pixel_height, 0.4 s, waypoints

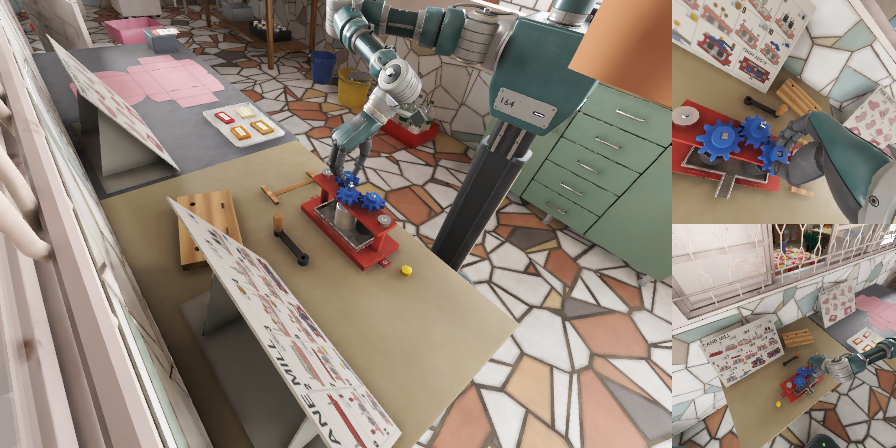R 78 448 623, 1 100 0, -89 1 -46, 20, tips 15 29 124, 24 64 125, 6 63 125, -10 43 56, -22 42 51. Base. Camera 592, 8 71 70, 99 -11 0

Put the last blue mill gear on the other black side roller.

R347173140500501502485t500511497i499495499m500494498r500500500l500500500 B500500500
